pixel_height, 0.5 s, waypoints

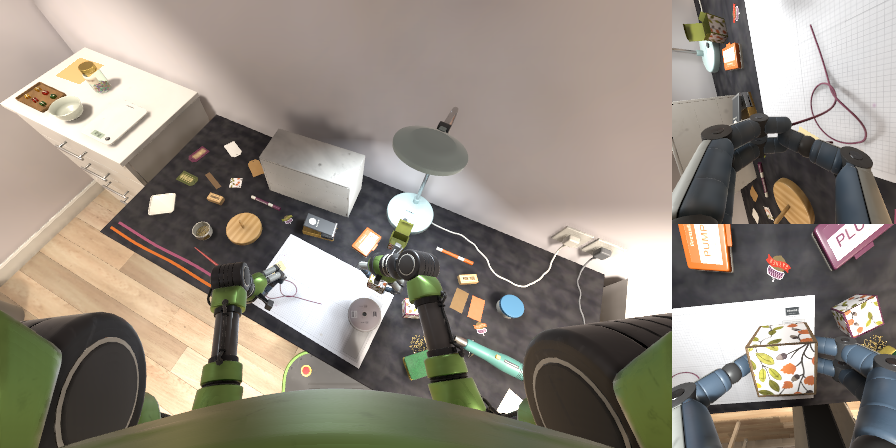R 128 887 276, 0 100 0, 87 0 -49, 50, tips 0 -34 133, 12 34 134, -12 34 134. L -174 909 291, 51 73 46, -54 69 -49, 0, tips 0 3 128, 12 -2 131, -12 -2 131. Base. Head 0 62. Camera 1015, 0 88 47, 100 0 0

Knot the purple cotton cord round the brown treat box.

R377280128500500500485t500503499i500497499m500497499 L279277107502500495500t500492495i500508495m500507495 B500500500
